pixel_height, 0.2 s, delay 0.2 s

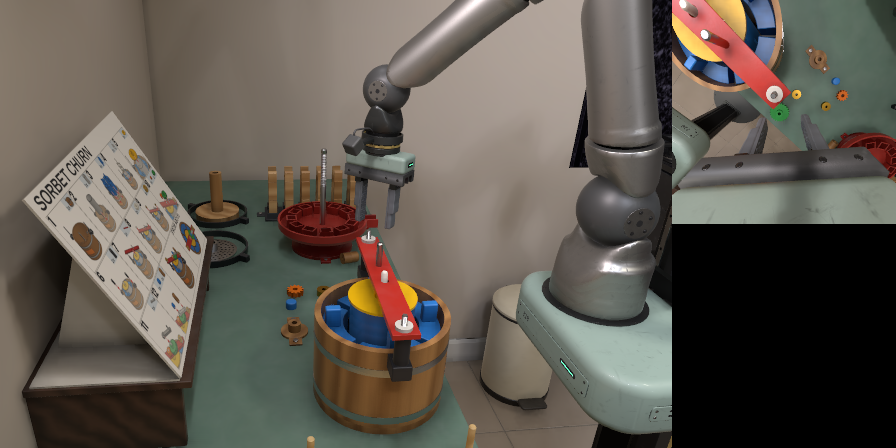R 82 401 915, -3 100 -6, -85 0 52, 48. Base. Camera 632, 1 41 91, 100 -3 0

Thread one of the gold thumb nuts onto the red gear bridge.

R363250145491507507500 B500500500
